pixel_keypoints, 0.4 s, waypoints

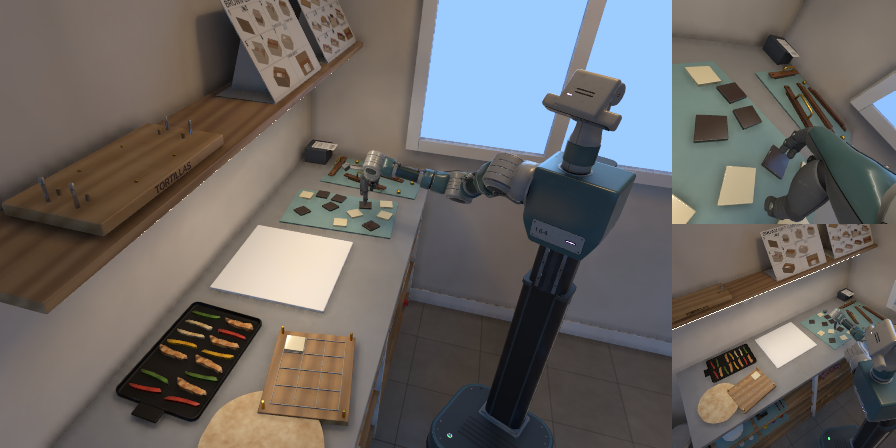R 114 -109 1923, -4 85 52, -1 -52 85, 62, tips 15 8 124, 24 85 126, 6 85 125, -10 40 66, -22 39 59. Base. Camera 1009, 3 -84 -53

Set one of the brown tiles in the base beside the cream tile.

R531420528530466526530451529t500500500i500500500m500500500r500500500l501500500 B500500500
